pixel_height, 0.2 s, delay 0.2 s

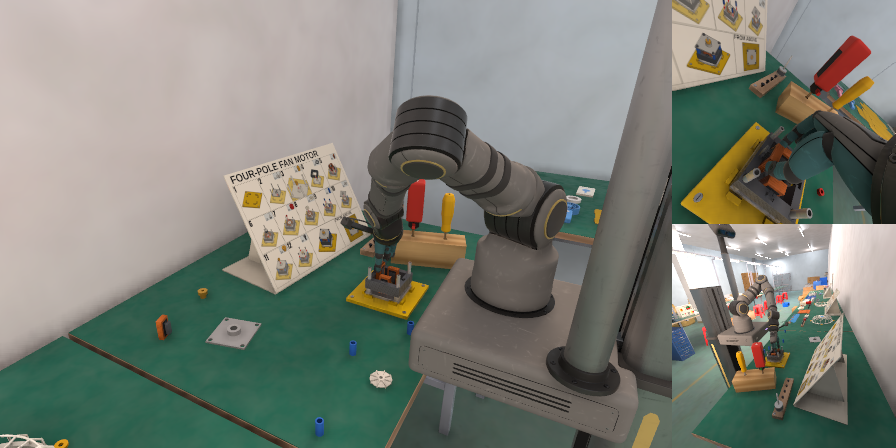R 113 501 917, -13 99 7, 49 0 87, 12, tips 14 22 104, 13 55 105, 6 38 53. Base. Camera 577, 0 40 92, 100 -1 0

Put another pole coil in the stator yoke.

R381269061500500500488t501513497i501488497m500500500 B500500500
